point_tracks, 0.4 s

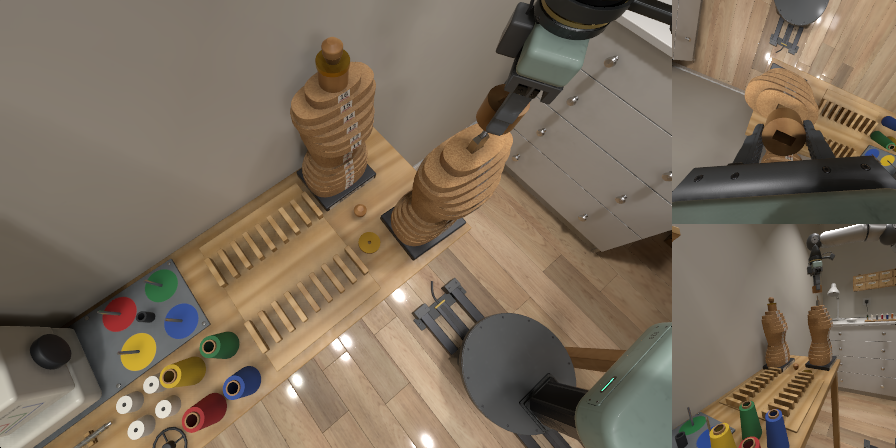R 216 -150 396, 2 34 94, -42 86 -30, 51. Base. Camera 756, -2 -34 -94
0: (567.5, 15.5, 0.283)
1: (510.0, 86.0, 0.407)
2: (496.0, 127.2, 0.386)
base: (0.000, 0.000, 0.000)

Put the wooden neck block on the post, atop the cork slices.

0: (567.8, 14.0, 0.285)
1: (508.5, 87.4, 0.408)
2: (497.8, 122.8, 0.389)
